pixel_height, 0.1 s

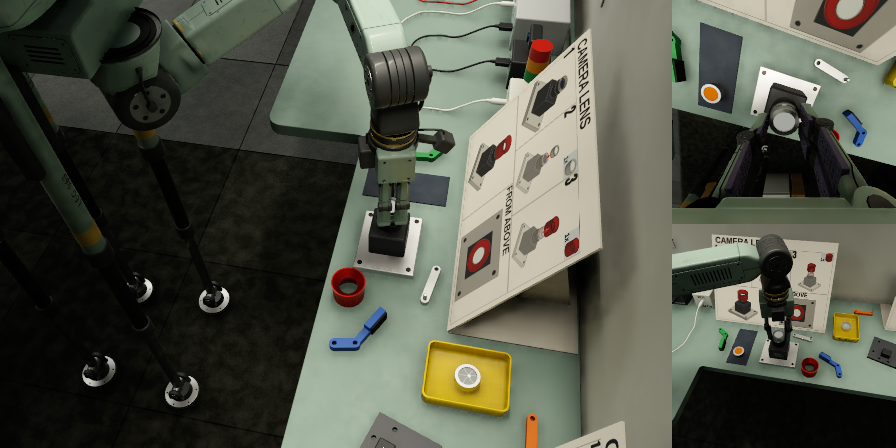R 53 753 610, 0 100 0, 8 0 -100, 39. Base. Camera 866, -3 80 61, 100 4 0

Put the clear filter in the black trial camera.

R389202113500500500512 B500500500
